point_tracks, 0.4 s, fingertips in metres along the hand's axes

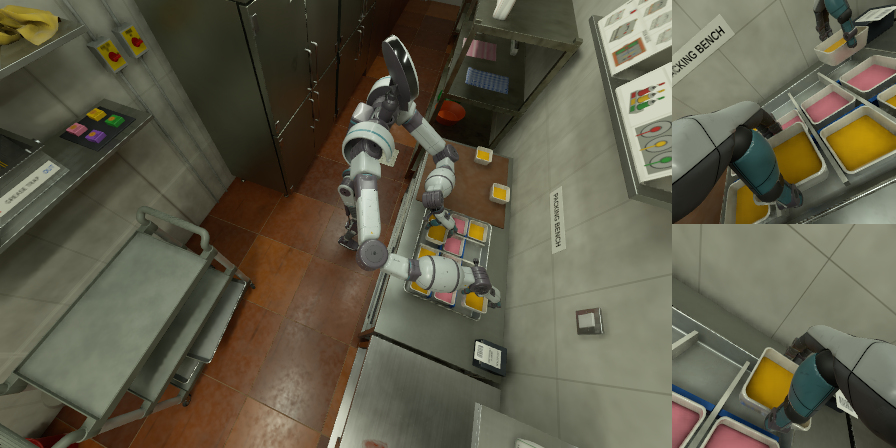R 683 352 1144, -3 47 88, 92 36 -16, 98, tips 21 0 154, 30 118 155, 6 118 155. L 568 40 1317, -1 46 89, -92 -35 17, 96, tips 21 -1 153, 30 -117 155, 6 -118 155. Base. Camera 1288, 3 -46 -89
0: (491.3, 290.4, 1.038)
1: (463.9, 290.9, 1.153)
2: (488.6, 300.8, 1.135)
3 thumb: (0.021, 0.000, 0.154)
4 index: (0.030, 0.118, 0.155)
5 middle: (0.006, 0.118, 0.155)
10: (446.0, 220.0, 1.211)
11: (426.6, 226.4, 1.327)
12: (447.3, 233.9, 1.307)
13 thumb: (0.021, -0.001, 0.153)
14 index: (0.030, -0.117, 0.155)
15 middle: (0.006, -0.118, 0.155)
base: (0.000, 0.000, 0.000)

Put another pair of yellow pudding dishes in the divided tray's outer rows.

0: (491.4, 290.1, 1.037)
1: (465.4, 291.3, 1.151)
2: (487.1, 299.9, 1.135)
3 thumb: (0.023, 0.032, 0.154)
4 index: (0.029, 0.097, 0.156)
5 middle: (0.006, 0.106, 0.154)
10: (441.4, 223.5, 1.246)
11: (423.5, 229.1, 1.361)
12: (440.7, 235.6, 1.348)
13 thumb: (0.023, -0.036, 0.152)
14 index: (0.030, -0.094, 0.156)
15 middle: (0.006, -0.106, 0.154)
